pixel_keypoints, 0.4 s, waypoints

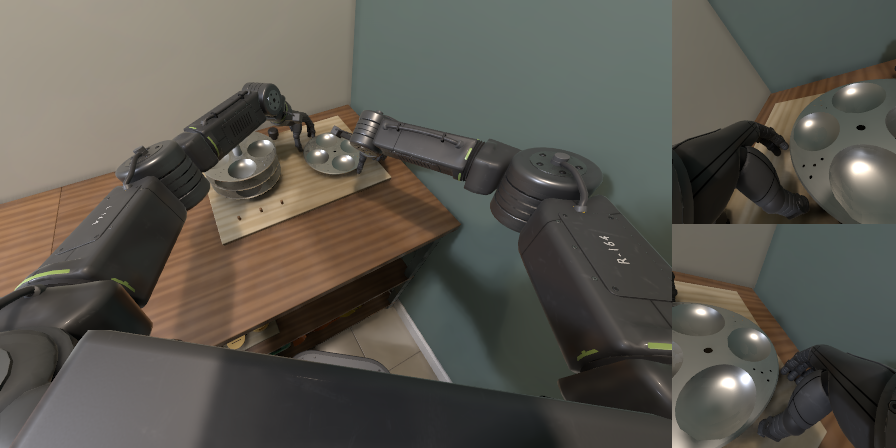R 85 -175 684, -15 46 87, 53 -71 46, 59, tips 13 4 105, 18 75 105, 3 76 105, -10 76 102, -23 77 91. L -92 -253 736, 16 60 78, -38 77 -51, 59, tips 12 -3 104, 20 -75 105, 5 -76 105, -8 -33 55, -18 -33 50. Base. Camera 500, 0 -55 -84

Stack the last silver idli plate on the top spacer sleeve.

R537355506518419502533393508t500500500i500501500m500499500r500500500l500500500 L460319498467388502477367496t500500500i500500500m500501500r500500500l500500500 B500500500
